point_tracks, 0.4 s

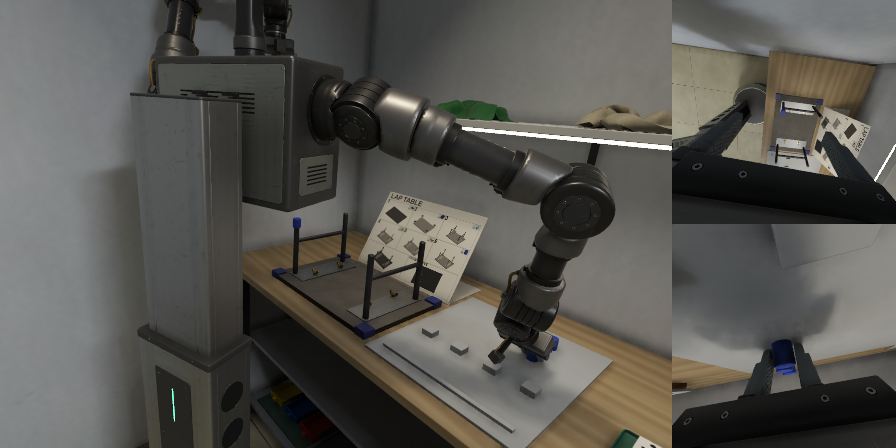R 483 314 964, 50 58 64, -63 -26 73, 29. L -196 -463 1259, -7 96 28, 83 -10 55, 110. Base. Camera 573, 6 -96 -29
0: (522.5, 331.4, 0.887)
1: (542.5, 356.5, 0.946)
2: (522.6, 346.5, 0.982)
10: (274.4, 37.1, 1.225)
11: (291.7, 79.9, 1.295)
12: (254.4, 76.0, 1.224)
base: (0.000, 0.000, 0.000)

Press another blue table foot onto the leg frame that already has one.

0: (522.9, 327.7, 0.886)
1: (536.9, 350.2, 0.955)
2: (528.7, 346.1, 0.969)
10: (274.5, 37.1, 1.225)
11: (291.8, 79.9, 1.295)
12: (254.5, 76.0, 1.224)
